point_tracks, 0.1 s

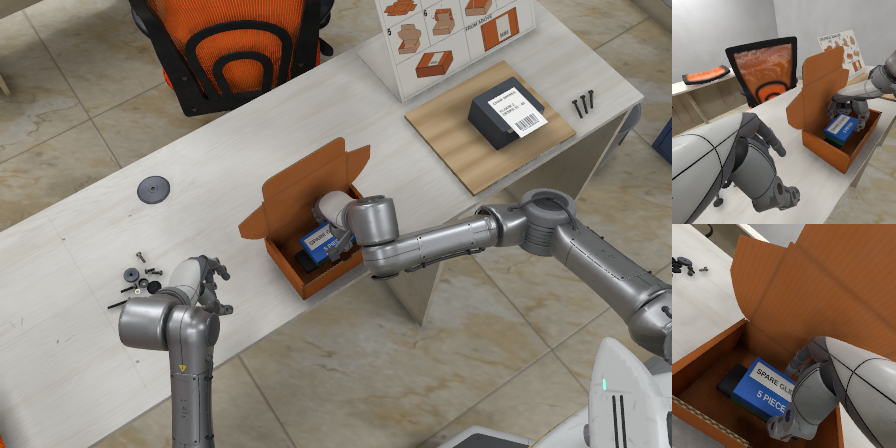R -8 19 1407, 1 47 88, -59 -71 38, 40, tips 12 11 134, 17 86 135, 7 48 68, -11 46 60. L -200 123 1247, 43 35 83, 19 86 -47, 31, tips 13 -18 134, 16 -83 136, 7 -47 80, -11 -44 71. Base. Camera 1302, -1 -47 -88
0: (330.2, 203.1, 1.301)
1: (339.6, 242.5, 1.396)
2: (322.5, 221.7, 1.419)
3: (0.012, 0.011, 0.134)
4: (0.017, 0.086, 0.135)
5: (0.007, 0.048, 0.068)
6: (-0.011, 0.046, 0.060)
10: (184.7, 271.0, 1.147)
11: (226.6, 303.2, 1.236)
12: (223.3, 277.9, 1.259)
13: (0.013, -0.018, 0.134)
14: (0.016, -0.083, 0.136)
15: (0.007, -0.047, 0.080)
16: (-0.011, -0.044, 0.071)
base: (0.000, 0.000, 0.000)

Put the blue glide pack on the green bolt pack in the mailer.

0: (330.2, 202.7, 1.301)
1: (337.4, 239.5, 1.399)
2: (324.6, 223.8, 1.416)
3: (0.010, 0.028, 0.132)
4: (0.018, 0.069, 0.133)
10: (184.8, 271.0, 1.147)
11: (226.7, 303.2, 1.235)
12: (223.4, 277.8, 1.259)
13: (0.013, -0.019, 0.134)
14: (0.016, -0.083, 0.135)
